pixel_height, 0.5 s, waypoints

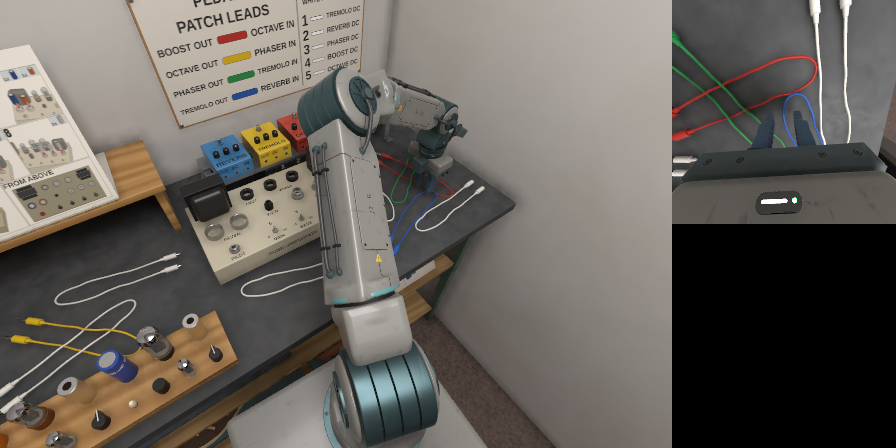R 247 628 678, 8 100 5, 55 0 -84, 27. Base. Head -30 50. Camera 665, 0 76 65, 100 0 0

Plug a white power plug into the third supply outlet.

R421191009500500500500 B500500500
